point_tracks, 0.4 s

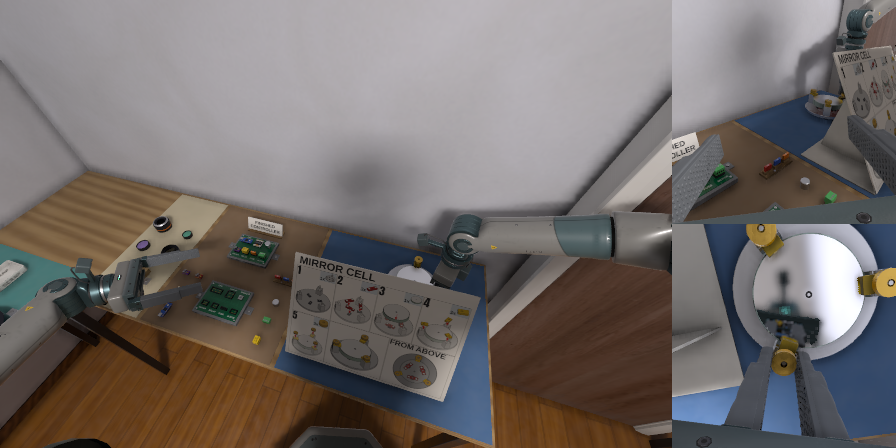R 289 197 810, 0 67 74, 58 -60 55, 24. L -355 115 704, 91 -18 38, 41 51 -76, 128. Base. Camera 1570, 0 -67 -74
0: (447.1, 268.1, 0.721)
1: (431.8, 296.8, 0.798)
2: (437.6, 285.7, 0.822)
10: (138.0, 280.8, 0.658)
11: (195.1, 288.8, 0.648)
12: (193.2, 251.5, 0.760)
base: (0.000, 0.000, 0.000)

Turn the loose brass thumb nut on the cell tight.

0: (446.9, 268.4, 0.721)
1: (431.0, 291.2, 0.810)
2: (438.0, 291.5, 0.810)
10: (137.9, 280.8, 0.658)
11: (195.0, 288.7, 0.648)
12: (193.1, 251.5, 0.760)
